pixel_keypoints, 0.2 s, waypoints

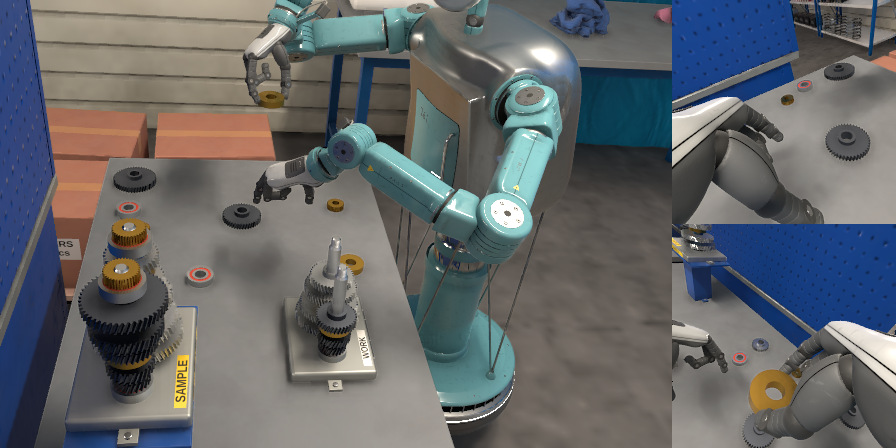R -130 -256 1407, 13 96 23, -85 23 -48, 29, tips 16 17 124, 16 76 125, 6 45 63. L -102 -49 1373, -13 50 85, 99 0 15, 59, tips 15 4 124, 15 -97 125, 6 -43 74. Base. Camera 879, 10 -82 -57

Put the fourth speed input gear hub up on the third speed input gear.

R424214500441305497427308503t503526494i502475493m500499501 L438410534453460531416460532t500500500i500500500m500500498 B500500500
